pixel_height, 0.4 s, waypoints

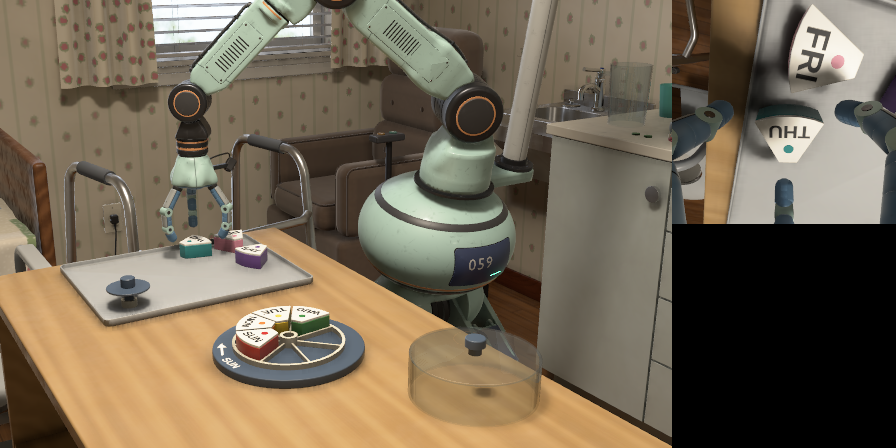R -275 502 1594, -1 100 0, 26 0 -97, 93, tips 0 -54 146, 47 27 147, -47 27 146. Base. Camera 556, 0 30 96, 100 0 0

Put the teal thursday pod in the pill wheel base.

R196233045500501500481t500512500i490494500m511494500 B500500500
